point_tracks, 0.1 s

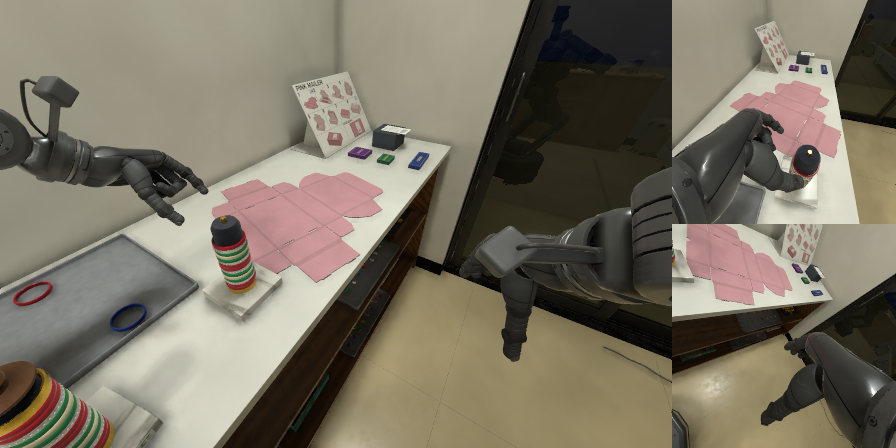R 193 102 345, 0 80 60, 0 -60 80, 96, tips 15 -12 123, 21 106 124, 4 106 125, -13 107 122, -28 104 102. L -246 -37 457, 62 65 45, -4 60 -80, 51, tips 15 -2 125, 15 -92 126, 6 -43 73, -10 -41 64, -22 -40 58. Base. Camera 1266, 0 -80 -60
0: (527.0, 228.9, 0.274)
1: (510.9, 347.6, 0.299)
2: (468.9, 269.9, 0.392)
3: (0.015, -0.012, 0.123)
4: (0.021, 0.106, 0.124)
5: (0.004, 0.106, 0.125)
6: (-0.013, 0.107, 0.122)
7: (-0.028, 0.104, 0.102)
10: (118.5, 145.3, 0.403)
11: (177.6, 212.6, 0.429)
12: (197.5, 190.1, 0.485)
13: (0.015, -0.002, 0.125)
14: (0.015, -0.092, 0.126)
15: (0.006, -0.043, 0.073)
16: (-0.010, -0.041, 0.064)
17: (-0.022, -0.040, 0.058)
base: (0.000, 0.000, 0.000)

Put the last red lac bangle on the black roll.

0: (526.2, 228.3, 0.274)
1: (510.1, 346.9, 0.299)
2: (468.3, 269.4, 0.392)
10: (80.6, 145.7, 0.394)
11: (151.1, 209.9, 0.429)
12: (167.2, 188.2, 0.486)
14: (0.015, -0.092, 0.125)
15: (0.006, -0.043, 0.074)
17: (-0.022, -0.040, 0.059)
